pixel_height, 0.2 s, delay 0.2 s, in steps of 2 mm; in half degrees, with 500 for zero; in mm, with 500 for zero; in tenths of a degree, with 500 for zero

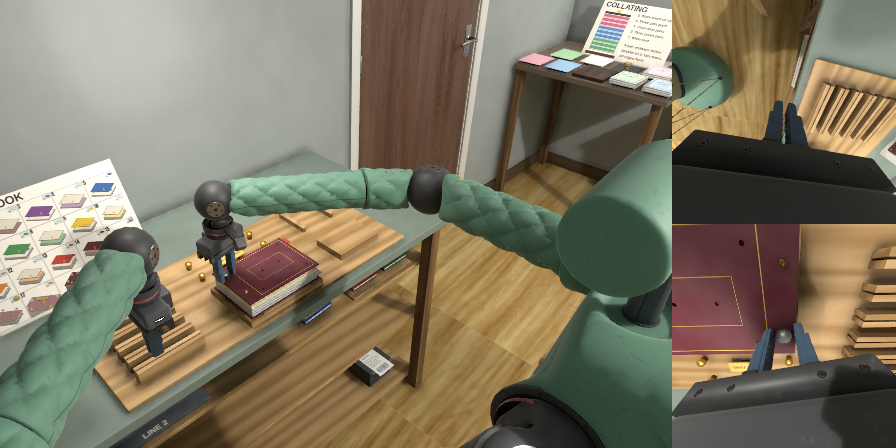R -270 840 1025, 0 100 0, -55 0 -83, 28. L -327 729 684, 0 100 1, -70 -1 72, 6. Base. Camera 1733, 0 56 83, 100 1 0

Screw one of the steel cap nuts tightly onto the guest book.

R225272446500453500472 L154346502500500500502 B500500500
